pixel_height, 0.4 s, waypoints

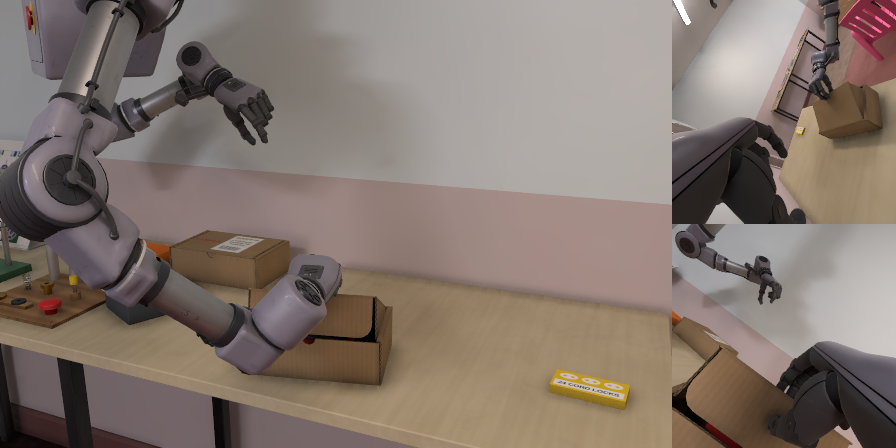R -46 400 979, 10 73 68, 11 -68 72, 25, tips 15 28 124, 22 69 125, 5 68 125, -12 41 60, -27 39 54. L -160 198 1364, 48 88 5, -52 23 83, 41, tips 15 -8 118, 24 -84 120, 5 -44 74, -11 -40 66, -27 -38 59. Base. Camera 533, 0 27 96, 100 1 0

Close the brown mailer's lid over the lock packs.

R309310116506500498498t500500500i500499500m500499500r500499502l500499503 L259138335500500500499t500500500i500500500m500500500r500500500l500500500 B500500500
